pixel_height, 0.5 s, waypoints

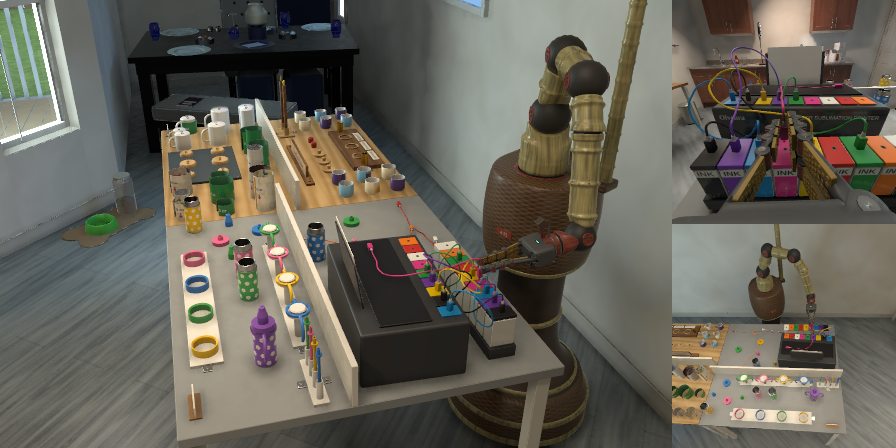R 385 921 1501, -95 17 -25, -25 -1 97, 11. Base. Camera 1102, -1 47 89, 100 1 0

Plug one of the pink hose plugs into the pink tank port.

R485266176500500500489 B500500500
